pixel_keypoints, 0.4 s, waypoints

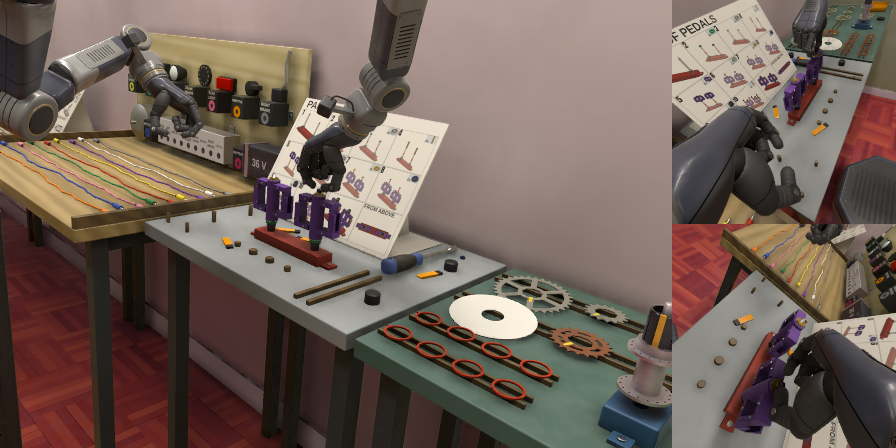R -31 -59 1027, -9 95 31, -71 -27 64, 6, tips 17 31 107, 18 62 108, 7 43 74, -10 40 66, -21 39 59. L -336 -176 1158, -5 98 -18, -99 -7 -9, 14, tips 18 -27 106, 17 -67 108, 6 -44 74, -10 -40 66, -21 -39 60. Base. Camera 390, 9 -95 -30

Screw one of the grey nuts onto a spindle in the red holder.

R487355500487452507476451490t500505499i500495500m500500500r500500500l500500500 L345292499i501500500m500500500r500500500l500500500 B500500500
